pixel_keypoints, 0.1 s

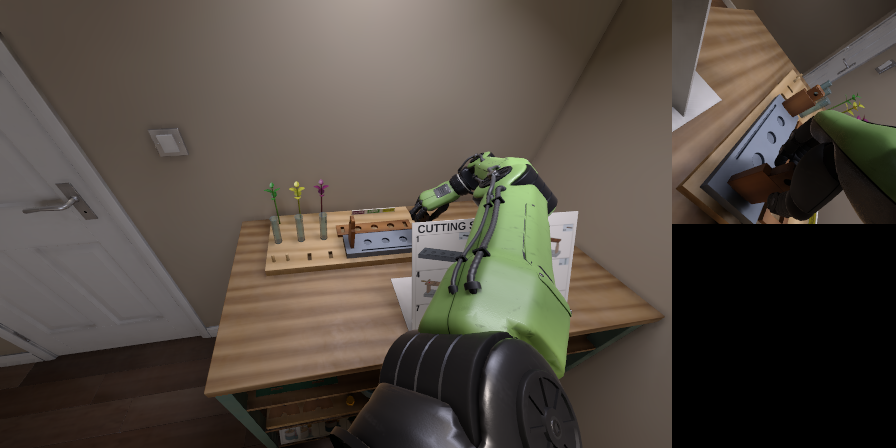R 283 -18 787, -6 55 83, -98 11 -14, 28, tips 15 25 125, 24 68 125, 6 68 125, -10 40 66. Base. Head -49 40. Camera 626, 0 -76 -64

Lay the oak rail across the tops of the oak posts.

R601452497595487498578491496t500500500i500500500m500500500r500501500 B500500500
